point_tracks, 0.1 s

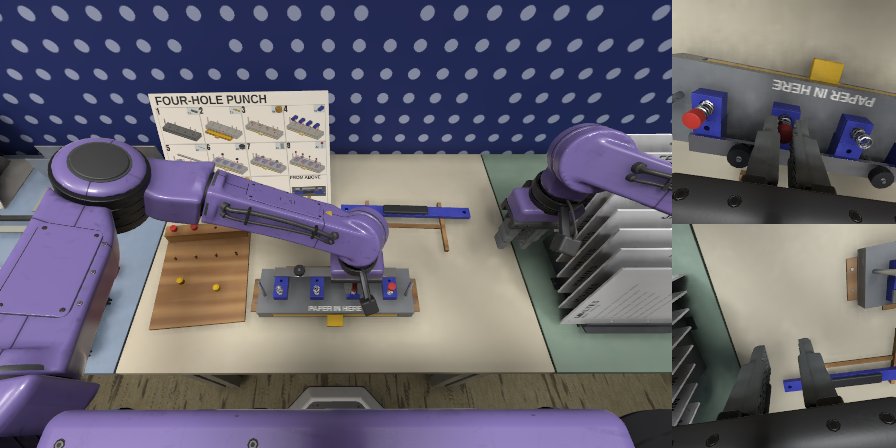R 323 28 580, 0 54 84, -100 0 0, 29. L 38 130 667, 1 54 84, -100 0 0, 14. Base. Head 0 57. Camera 721, 0 -54 -84
0: (548.2, 198.7, 0.480)
1: (524.6, 238.4, 0.580)
2: (497.7, 238.5, 0.580)
10: (356.1, 259.8, 0.566)
11: (345.0, 284.7, 0.667)
12: (361.3, 284.7, 0.667)
base: (0.000, 0.000, 0.000)
head: (-0.002, 0.999)

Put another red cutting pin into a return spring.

0: (548.3, 198.8, 0.479)
1: (524.8, 238.5, 0.580)
2: (497.6, 238.6, 0.580)
10: (355.7, 259.9, 0.566)
11: (348.1, 284.7, 0.668)
12: (357.8, 284.7, 0.668)
